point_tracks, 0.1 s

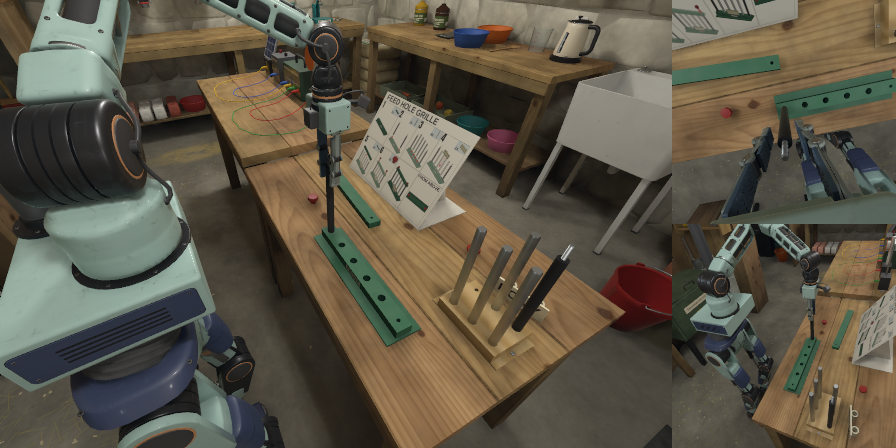R -16 -125 761, 1 76 65, 50 56 -66, 40. Base. Camera 621, -1 -76 -65
0: (327.2, 125.2, 0.683)
1: (322.7, 166.8, 0.781)
2: (334.6, 177.8, 0.741)
base: (0.000, 0.000, 0.000)

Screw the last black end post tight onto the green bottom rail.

0: (327.2, 120.2, 0.675)
1: (322.5, 162.9, 0.773)
2: (334.6, 174.0, 0.733)
